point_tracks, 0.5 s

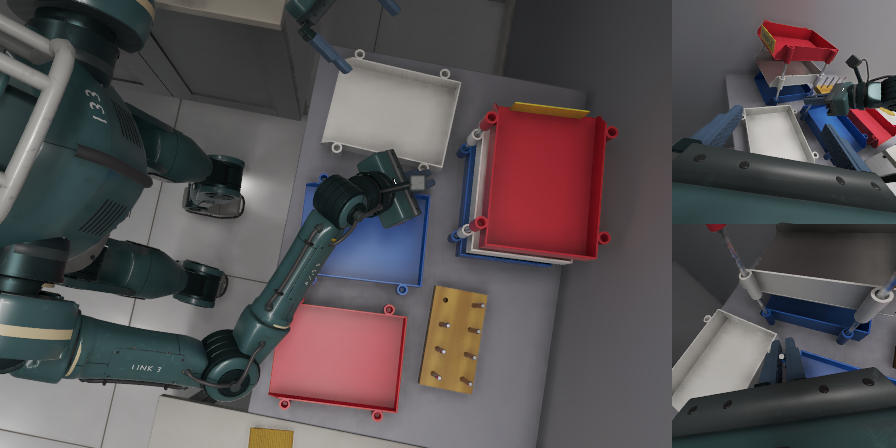R 147 -73 1025, 68 -20 71, 39 91 -11, 7. L 48 -283 935, 70 62 35, -61 78 -14, 110. Base. Camera 1100, 0 -13 -99
0: (378.1, 190.6, 0.940)
1: (420.3, 171.6, 1.027)
2: (426.8, 186.3, 1.023)
10: (309.9, -24.9, 0.894)
11: (340.3, 67.3, 0.926)
12: (392.6, 4.4, 0.945)
base: (0.000, 0.000, 0.000)

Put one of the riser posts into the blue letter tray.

0: (378.0, 192.9, 0.967)
1: (418.9, 176.5, 1.055)
2: (423.8, 187.3, 1.052)
10: (309.9, -24.7, 0.894)
11: (340.4, 67.5, 0.926)
12: (392.6, 4.6, 0.945)
